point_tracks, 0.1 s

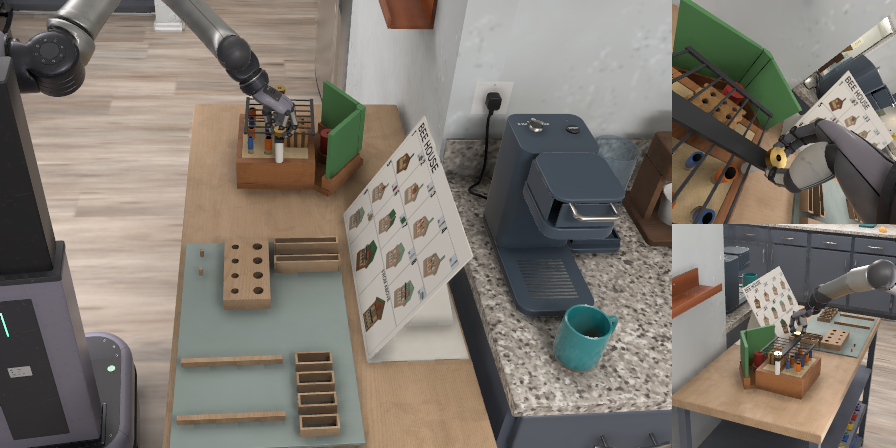R -126 -207 1644, -7 76 65, 97 20 -12, 19, tips 12 24 104, 20 56 105, 5 55 105, -8 36 47. Base. Camera 1897, 6 -76 -65
0: (279.4, 81.7, 1.566)
1: (269.8, 127.8, 1.646)
2: (286.7, 130.9, 1.641)
3: (0.012, 0.024, 0.104)
4: (0.020, 0.056, 0.105)
5: (0.005, 0.055, 0.105)
6: (-0.008, 0.036, 0.047)
base: (0.000, 0.000, 0.000)

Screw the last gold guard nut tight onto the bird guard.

0: (279.5, 81.4, 1.567)
1: (274.2, 127.3, 1.649)
2: (283.1, 131.0, 1.641)
3: (0.014, 0.039, 0.099)
4: (0.018, 0.044, 0.102)
5: (0.005, 0.047, 0.102)
base: (0.000, 0.000, 0.001)
